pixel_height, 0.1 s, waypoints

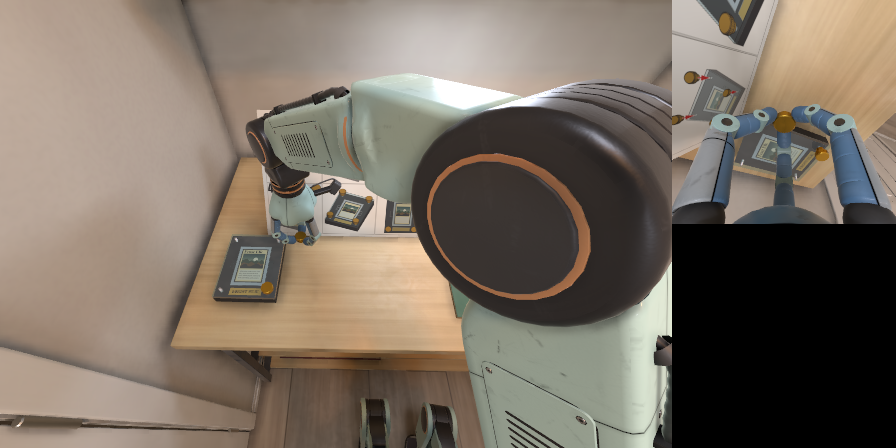R -81 488 351, 2 100 -1, -11 0 -99, 20, tips 0 -18 146, 16 9 146, -15 9 146. Base. Camera 571, 0 79 62, 100 0 0

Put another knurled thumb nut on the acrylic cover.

R252230078500445501486t500509496i490493494m510495495 B500500500
